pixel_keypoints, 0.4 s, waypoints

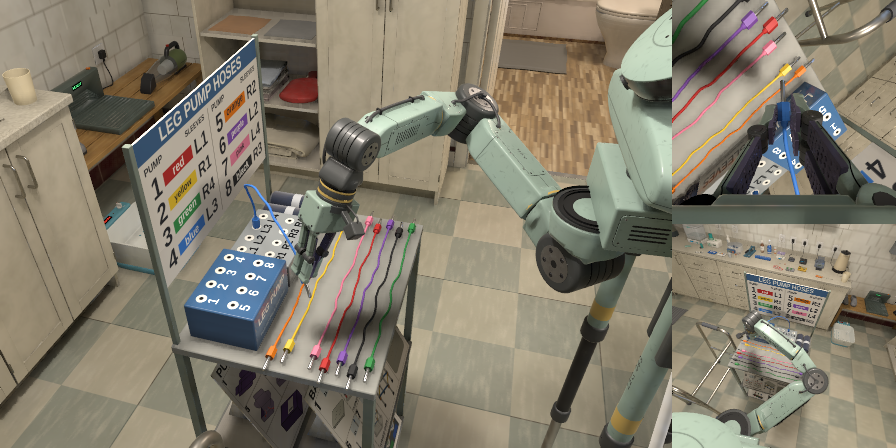R -50 79 1052, -32 84 44, -76 5 -65, 14. Camera 858, -1 -80 -60

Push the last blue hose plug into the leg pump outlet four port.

R481470501454530518444535520
